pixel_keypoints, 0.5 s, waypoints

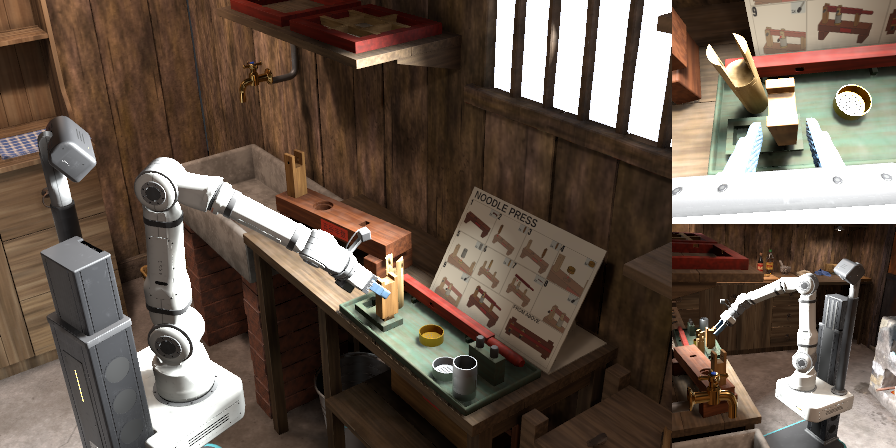R 99 154 1861, 62 44 65, 54 37 -76, 46. Camera 1129, -5 -88 -47

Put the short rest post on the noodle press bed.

R523578519545599516559615520
